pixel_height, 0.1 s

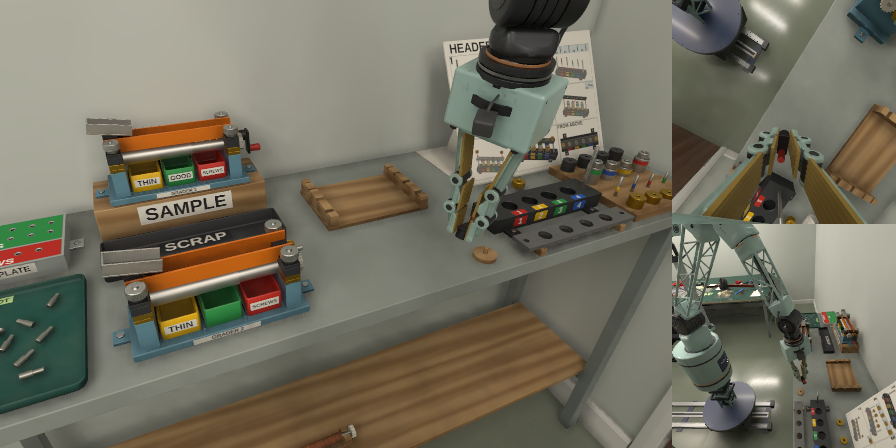R 217 393 603, -2 99 11, -75 -9 65, 19. Base. Camera 472, 2 56 83, 100 -3 0

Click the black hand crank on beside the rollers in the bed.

R457222078495502509491 B500500500
